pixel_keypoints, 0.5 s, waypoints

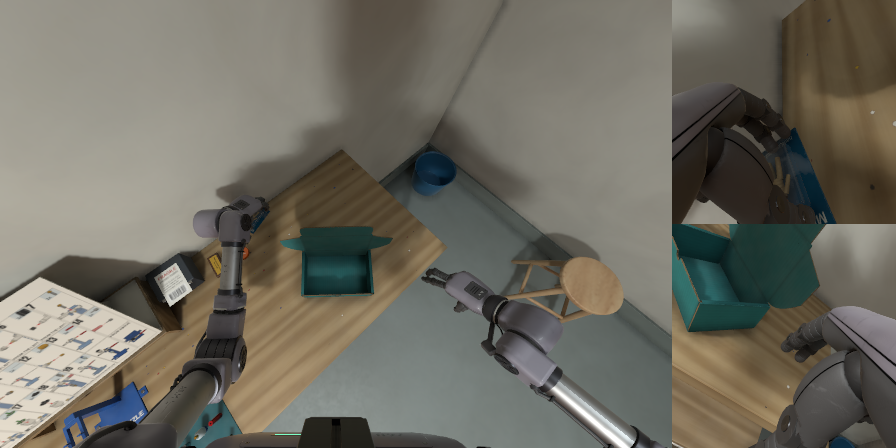R 300 194 673, -8 28 96, -64 -75 17, 96, tips 15 -13 123, 26 105 124, 5 106 125, -11 40 67, -27 38 59. L -275 -21 828, -11 30 95, -47 82 -32, 64, tips 15 -9 124, 25 -91 125, 5 -84 125, -12 -41 59, -27 -37 54. Base. Head 0 69. Camera 851, 0 -36 -93

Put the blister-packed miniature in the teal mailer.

R629600500t500500500i500500500m500500500r500500500l500500500 L409463460412496468423472464t501491500i500505500m500505499r500499498l500499498 B500500500 E500500
